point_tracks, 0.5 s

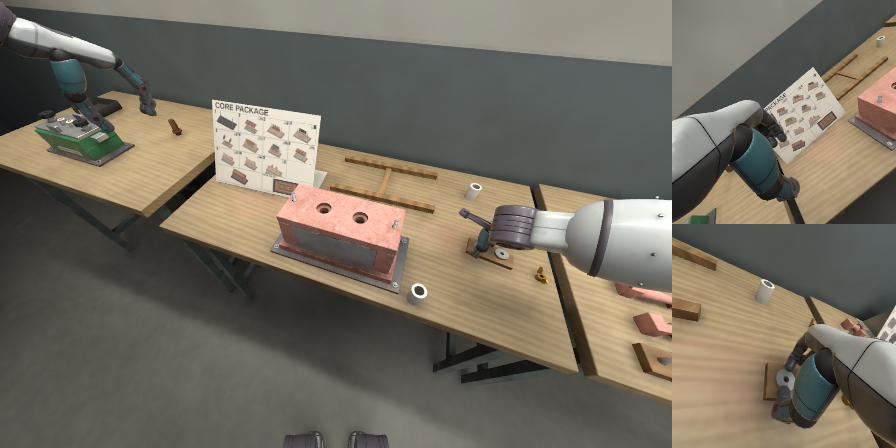R 458 76 711, 0 63 78, 76 -51 40, 15, tips 24 32 133, 26 82 135, 8 54 83. L -461 -241 494, 1 63 77, -49 68 -55, 69, tips 21 -13 153, 29 -103 155, 6 -103 155. Base. Head 0 51. Camera 615, 0 -63 -78
0: (501.0, 223.2, 0.617)
1: (476.5, 250.0, 0.704)
2: (482.1, 243.8, 0.718)
3: (0.024, 0.032, 0.133)
4: (0.026, 0.082, 0.135)
5: (0.008, 0.054, 0.083)
10: (76.9, 46.3, 0.401)
11: (104.5, 122.7, 0.470)
12: (145.3, 106.0, 0.519)
13: (0.021, -0.013, 0.153)
14: (0.029, -0.103, 0.155)
15: (0.006, -0.103, 0.155)
base: (0.000, 0.000, 0.000)
head: (0.000, 0.891)

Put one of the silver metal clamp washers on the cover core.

0: (503.1, 217.3, 0.599)
1: (478.9, 244.3, 0.688)
2: (482.3, 240.6, 0.696)
3: (0.025, 0.039, 0.131)
4: (0.027, 0.073, 0.132)
5: (0.008, 0.055, 0.079)
10: (77.2, 46.2, 0.402)
11: (104.7, 122.6, 0.470)
12: (145.4, 106.0, 0.519)
